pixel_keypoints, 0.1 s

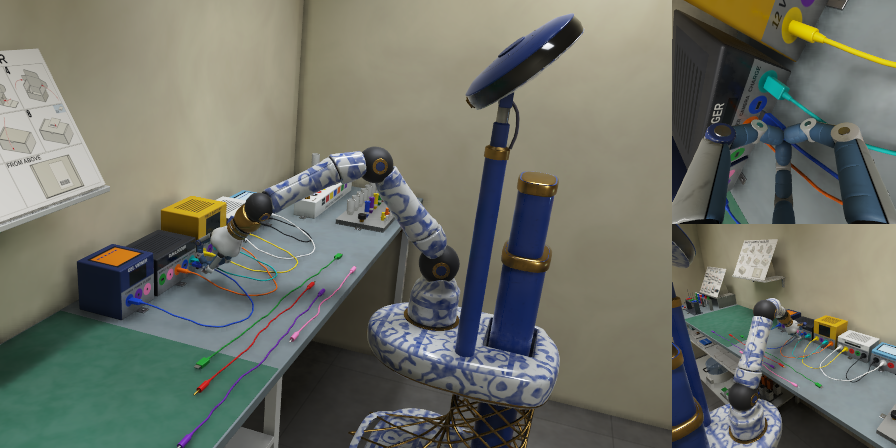R -360 115 1773, -65 63 43, 67 74 -7, 3, tips 0 -9 131, 8 4 132, -10 5 132. Base. Camera 1573, 8 -94 -33

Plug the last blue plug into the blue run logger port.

R391524503364560502368567502t500500500i497499498m503499498 B500500500
